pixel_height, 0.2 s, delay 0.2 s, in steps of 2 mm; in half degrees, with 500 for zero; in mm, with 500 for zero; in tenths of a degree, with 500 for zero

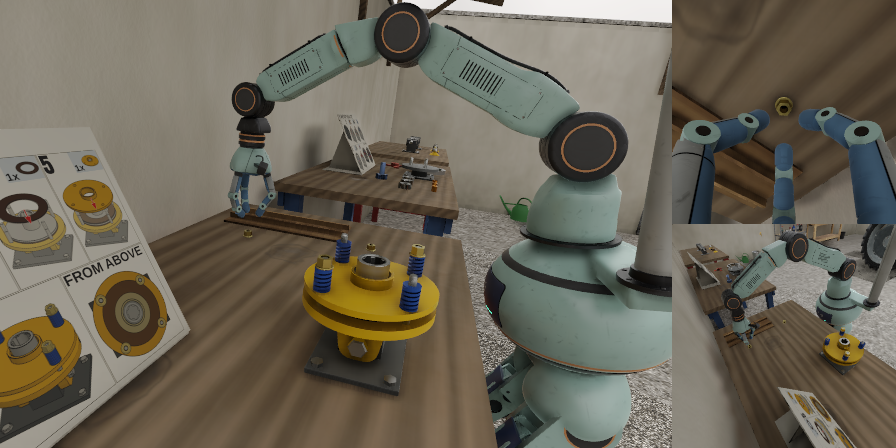R -182 258 930, 1 100 0, -100 1 5, 32, tips 0 -24 147, 21 12 147, -21 12 147. Base. Camera 1145, 3 28 96, 99 -11 0

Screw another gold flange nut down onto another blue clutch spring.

R248211440500501500499t500500500i500500500m500501500 B500500500
